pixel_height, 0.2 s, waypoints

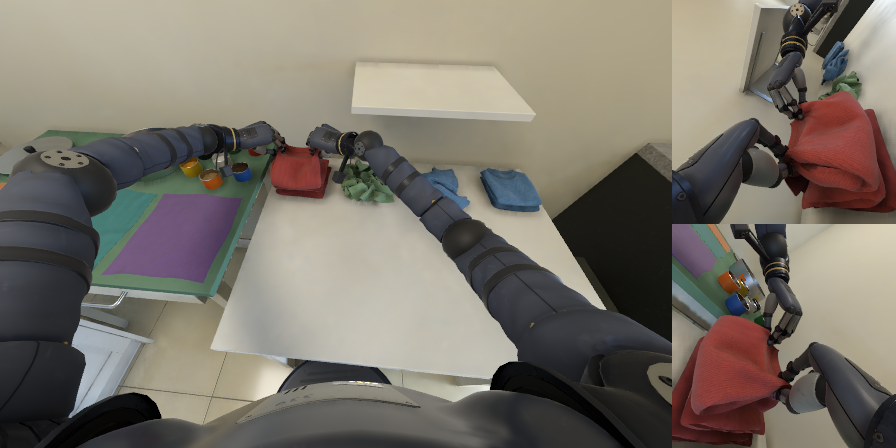R -64 436 611, -26 80 55, -82 -48 31, 0, tips 15 37 125, 21 51 126, 9 52 126, -13 47 122, -28 49 109. L -180 435 622, 35 79 50, -85 49 -19, 1, tips 17 -38 125, 21 -54 126, 9 -53 127, -13 -47 121, -28 -49 109. Base. Camera 562, 0 80 60, 100 0 0

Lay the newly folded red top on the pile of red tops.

R317157096500500500499t504539479i497476488m496487493r500500500l500500500 L283155096495490497499t504460478i499524489m496515492r500499500l500500500 B500500500
